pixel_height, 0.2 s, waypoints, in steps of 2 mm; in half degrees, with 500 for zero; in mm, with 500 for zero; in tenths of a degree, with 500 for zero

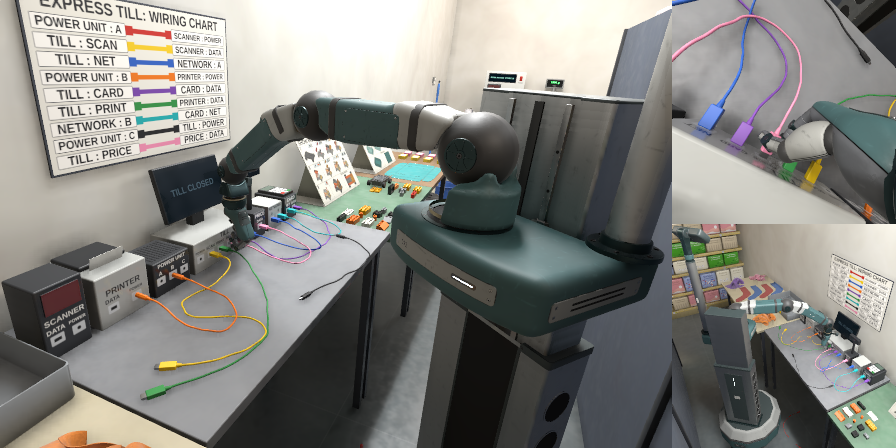R -277 501 1093, -50 80 33, 66 60 -44, 0, tips 48 47 116, 20 47 121, 5 37 70. Base. Camera 1343, 2 36 93, 100 -5 0

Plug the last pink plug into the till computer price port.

R231245420500500500500t492501502i500496498 B500500500
